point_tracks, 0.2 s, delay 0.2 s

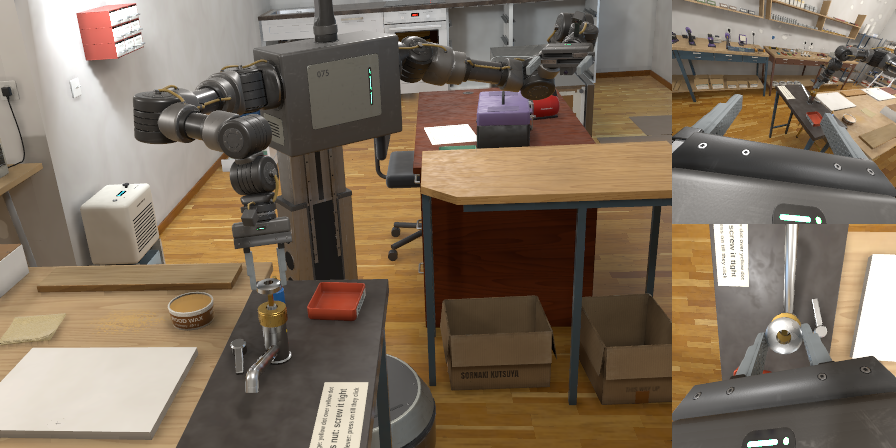R -132 112 1431, 12 99 7, -99 13 -10, 47. L 517 -365 1728, -53 50 -68, -82 -11 56, 110. Base. Camera 800, -8 -92 -37
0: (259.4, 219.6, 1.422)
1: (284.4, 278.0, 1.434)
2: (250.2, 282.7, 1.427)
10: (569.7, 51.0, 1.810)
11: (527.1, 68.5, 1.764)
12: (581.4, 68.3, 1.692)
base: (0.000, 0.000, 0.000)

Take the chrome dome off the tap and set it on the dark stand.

0: (253.4, 216.2, 1.476)
1: (274.9, 272.9, 1.487)
2: (246.7, 276.6, 1.482)
10: (569.5, 50.9, 1.810)
11: (526.9, 68.3, 1.765)
12: (581.3, 68.1, 1.692)
base: (0.000, 0.000, -0.001)
